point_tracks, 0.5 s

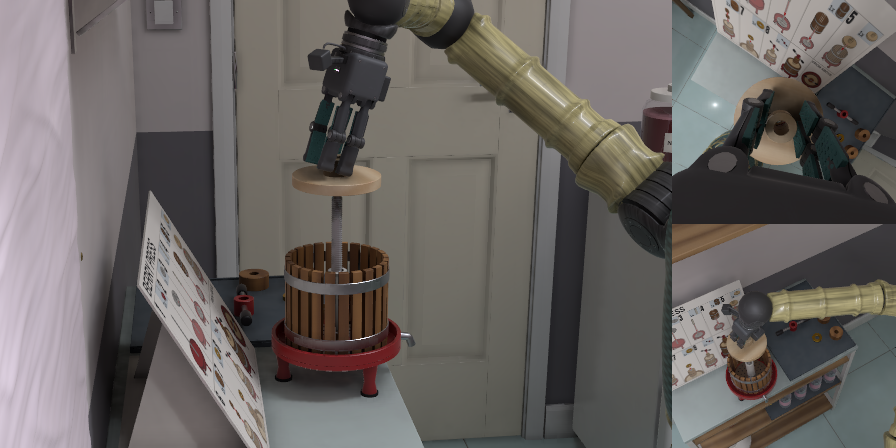R -8 -95 1568, -29 95 15, -41 -26 87, 37. Camera 685, 1 -96 -28
0: (354.3, 72.8, 1.551)
1: (337.6, 159.8, 1.543)
2: (321.0, 151.3, 1.593)

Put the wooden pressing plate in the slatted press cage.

0: (355.6, 92.2, 1.555)
1: (337.4, 178.3, 1.551)
2: (323.6, 170.9, 1.592)
